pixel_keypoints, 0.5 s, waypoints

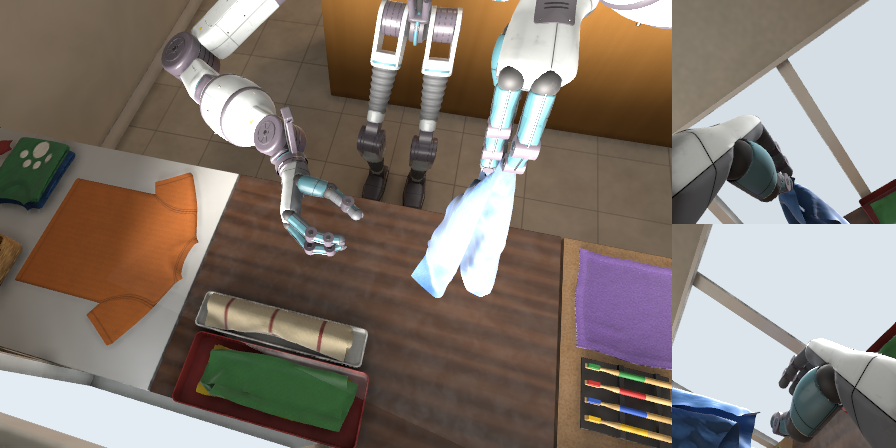R 15 3 755, 86 44 -27, -51 79 -35, 40, tips 21 28 153, 30 89 154, 6 88 154. L 178 -78 464, -4 77 63, 25 -60 76, 0, tips 20 -47 154, 28 -64 155, 6 -63 153. Base. Camera 1812, -7 -45 -89

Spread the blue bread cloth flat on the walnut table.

R466500458534514458523554457t500500500i500500500m500500500 L696222500659387500660399500t505468486i501523490m500506497 B500500500
